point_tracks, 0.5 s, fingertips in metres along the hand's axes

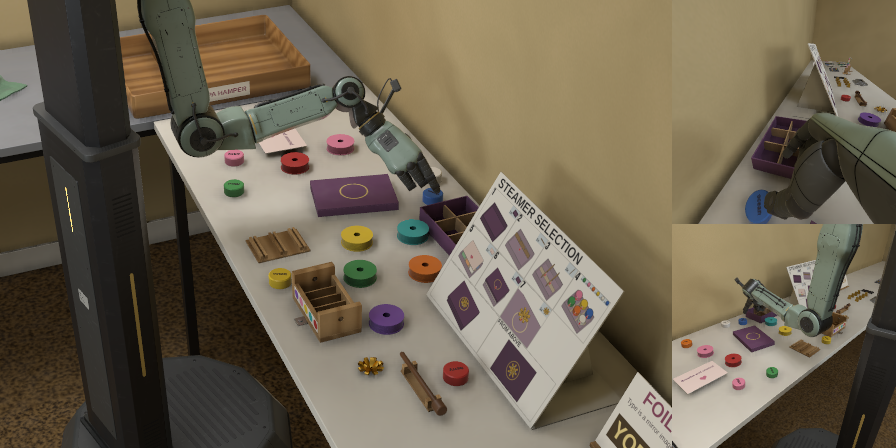R 205 -103 2502, 52 57 63, 37 52 -77, 39, tips 19 16 149, 19 96 150, 8 52 89, -13 48 80. Base. Camera 1390, 0 -83 -55
0: (400.1, 144.1, 2.426)
1: (420.3, 170.8, 2.525)
2: (431.6, 183.5, 2.479)
3 thumb: (0.019, 0.016, 0.149)
4 index: (0.019, 0.096, 0.150)
5 middle: (0.008, 0.052, 0.089)
6 ring: (-0.013, 0.048, 0.080)
base: (0.000, 0.000, 0.000)

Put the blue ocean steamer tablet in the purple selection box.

0: (386.5, 144.9, 2.453)
1: (412.4, 166.5, 2.550)
2: (423.2, 178.9, 2.505)
3 thumb: (0.019, 0.017, 0.149)
5 middle: (0.008, 0.053, 0.090)
6 ring: (-0.014, 0.048, 0.080)
